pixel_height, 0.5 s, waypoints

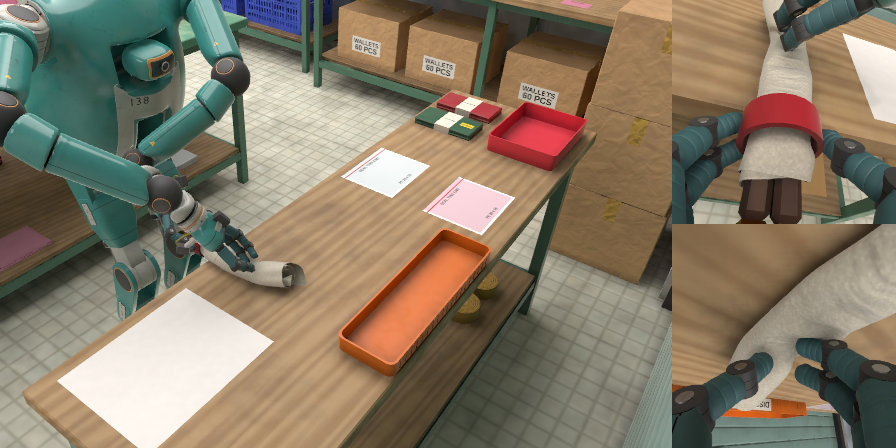R -161 826 964, 62 78 12, -19 0 98, 16, tips 0 -17 146, 12 17 147, -12 16 147. L -277 845 1055, 67 47 -57, -54 -22 -82, 53, tips 0 34 145, 12 -36 146, -12 -36 146. Base. Camera 867, 2 60 80, 100 -3 0

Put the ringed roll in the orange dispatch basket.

R229253039499501501501t500501500i500503501m500501500 L200239022500500500486t500465487i500526494m500530493 B501500500
